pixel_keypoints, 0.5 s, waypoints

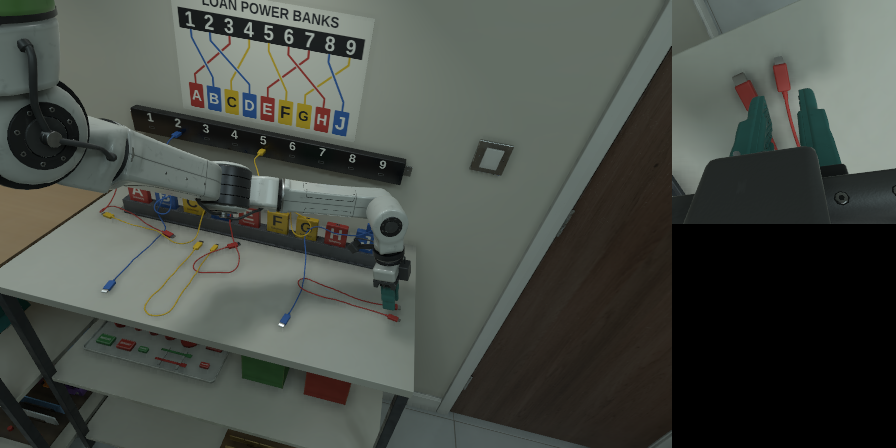R 130 181 866, 11 86 50, -37 50 -78, 24. Base. Camera 1549, 13 -81 -58

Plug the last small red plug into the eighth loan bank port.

R551573528555622526551640527 B500500500
